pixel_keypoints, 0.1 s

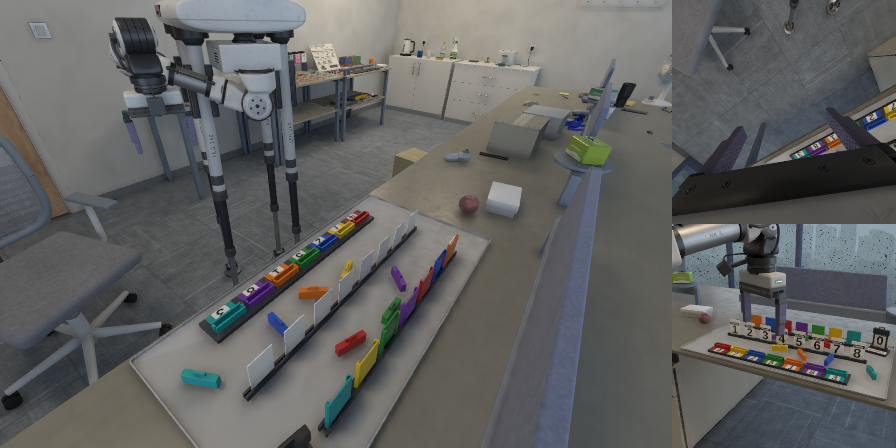R -411 -195 749, -2 83 56, 86 -27 43, 110. Base. Camera 567, 2 -83 -56

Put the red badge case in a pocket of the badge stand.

R316302499302387499360374499 B550475493
